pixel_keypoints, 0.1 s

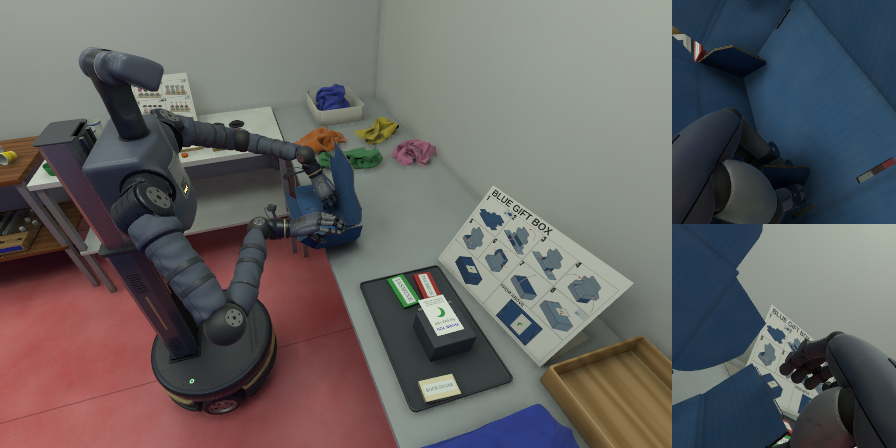R -14 28 1064, 73 44 51, 67 -61 -43, 69, tips 14 5 124, 21 89 125, 4 89 125, -12 89 122, -27 88 109. L -32 -73 1366, 29 58 76, -39 -66 64, 0, tips 18 -35 124, 20 -48 125, 5 -44 122, -12 -44 120, -24 -48 109. Base. Camera 867, -2 -75 -66

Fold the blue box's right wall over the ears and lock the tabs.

R464473527483514525503488521t501498501i500502500m500502500r500503500l499505498 L483449513490475512492479513t500471488i499515493m500502499r500500500l496500500 B500500500
